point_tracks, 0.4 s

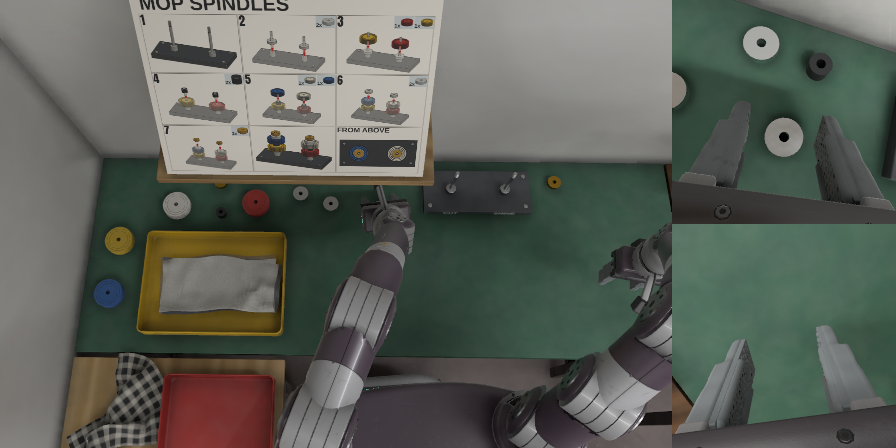R 550 107 1182, 0 33 94, -98 -18 7, 49. L 93 -47 1326, -7 -31 95, 99 -11 4, 50. Base. Camera 1287, -1 -32 -95
0: (648.1, 261.6, 1.068)
1: (636.4, 281.6, 1.179)
2: (600.2, 275.0, 1.184)
10: (386.1, 218.1, 1.212)
11: (393.9, 199.5, 1.327)
12: (361.8, 203.1, 1.324)
base: (0.000, 0.000, 0.000)

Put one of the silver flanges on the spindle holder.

0: (648.0, 261.5, 1.069)
1: (636.3, 281.5, 1.180)
2: (600.1, 274.9, 1.184)
10: (387.6, 218.3, 1.225)
11: (395.1, 200.0, 1.340)
12: (363.3, 203.5, 1.337)
